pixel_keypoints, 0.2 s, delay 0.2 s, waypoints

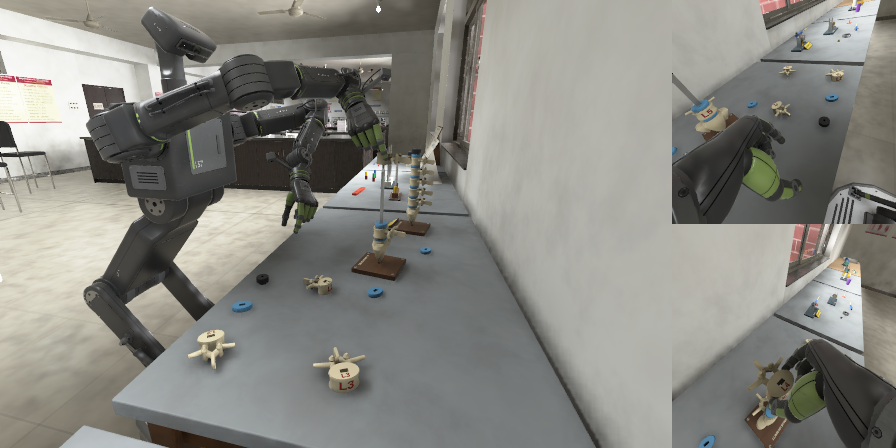R 118 -174 783, 45 86 26, -7 32 -95, 28, tips 15 17 124, 15 74 125, 7 45 63, -10 43 56, -22 41 51. L -132 4 919, -33 94 6, -56 -25 79, 40, tips 15 -9 124, 15 -85 126, 6 -44 74, -10 -40 66, -22 -39 59. Base. Camera 391, -1 -95 -31

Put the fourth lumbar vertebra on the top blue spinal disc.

R526344511546411501546414520t500515497i502485497m500500500r500500500l501500500 L467442500450498497458504504t500501500i500500500m500500500r500500500l500500500 B500500500
